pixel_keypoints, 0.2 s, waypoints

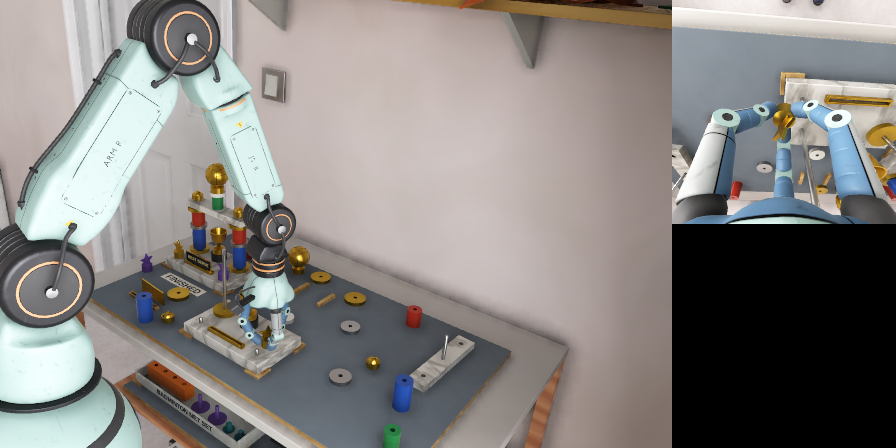R -131 221 1119, -6 91 41, -44 -39 81, 20, tips 0 -18 146, 15 9 147, -16 9 146. Base. Camera 754, 6 -91 -41

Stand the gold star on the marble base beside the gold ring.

R401574504401661507401650499t500513494i484490491m514492492 B500500500
